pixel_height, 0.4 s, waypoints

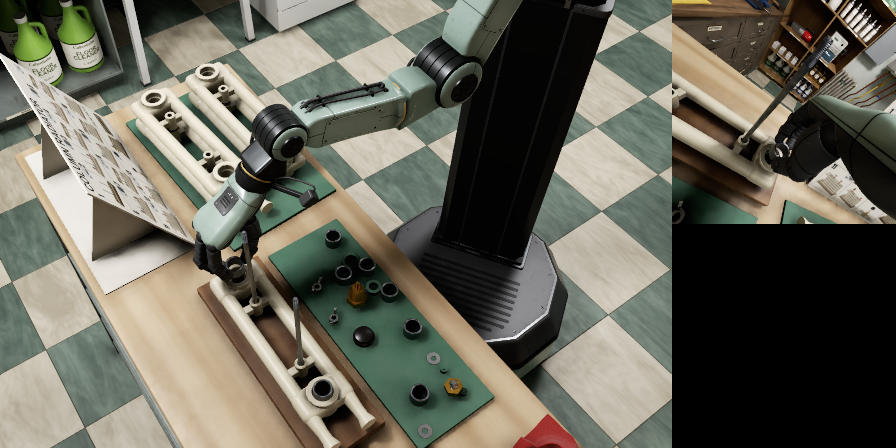R -177 1022 703, 0 100 0, -82 0 -57, 23, tips 19 35 149, 31 76 150, 8 76 149, -14 52 68. Base. Camera 1126, 0 79 61, 100 0 0

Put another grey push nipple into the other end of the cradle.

R234262101499500501485t503519495i498489497m499493497r500500500 B500500500
